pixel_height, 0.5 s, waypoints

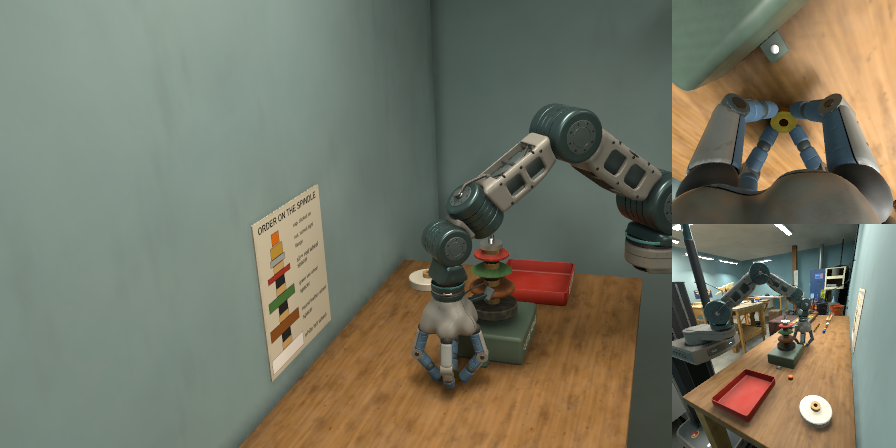R 155 705 1180, -1 100 1, -24 0 -97, 29, tips 0 -24 156, 24 0 156, 0 24 157, -24 0 156. Base. Camera 724, -3 32 95, 100 8 0

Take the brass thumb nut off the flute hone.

R450364036500500500514t500490500i511500500m500511500r489500500 B500500500
